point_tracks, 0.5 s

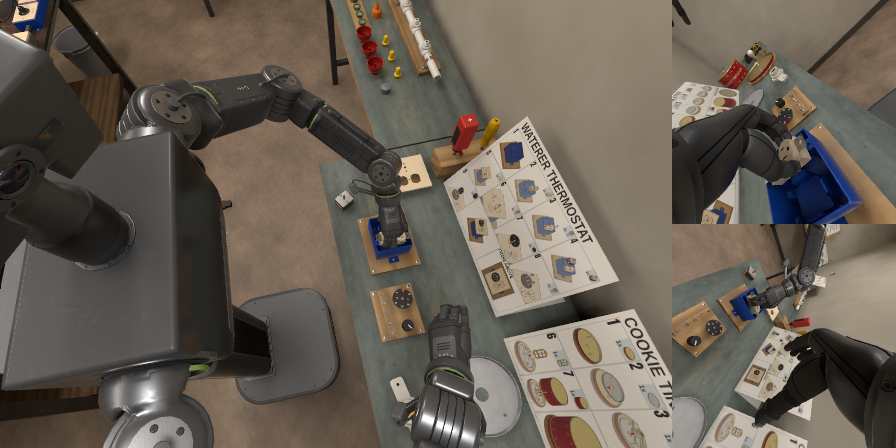R 205 205 596, 55 28 79, -12 -91 40, 81, tips 13 -10 103, 18 89 104, 3 90 105, -11 90 102, -24 88 86. L 132 34 902, 7 42 91, -20 -88 42, 26, tips 12 -19 104, 20 -57 105, 5 -57 105, -9 -36 47, -18 -35 43. Base. Camera 953, -6 -40 -92
0: (429.9, 339.9, 0.501)
1: (460.0, 371.9, 0.576)
2: (445.1, 311.4, 0.616)
3: (0.013, -0.010, 0.103)
4: (0.018, 0.089, 0.104)
5: (0.003, 0.090, 0.105)
6: (-0.011, 0.090, 0.102)
7: (-0.024, 0.088, 0.086)
10: (388.3, 215.8, 0.794)
11: (382.8, 228.0, 0.912)
12: (387.4, 243.6, 0.893)
13: (0.012, -0.019, 0.104)
14: (0.020, -0.057, 0.105)
15: (0.005, -0.057, 0.105)
16: (-0.009, -0.036, 0.047)
17: (-0.018, -0.035, 0.043)
base: (0.000, 0.000, 0.000)

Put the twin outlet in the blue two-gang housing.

0: (430.1, 339.9, 0.501)
1: (460.1, 371.9, 0.576)
2: (445.1, 311.5, 0.617)
10: (386.9, 218.4, 0.806)
11: (382.2, 232.2, 0.921)
12: (385.3, 242.9, 0.908)
13: (0.016, -0.042, 0.097)
14: (0.019, -0.046, 0.103)
15: (0.005, -0.047, 0.102)
16: (-0.009, -0.036, 0.046)
17: (-0.018, -0.034, 0.044)
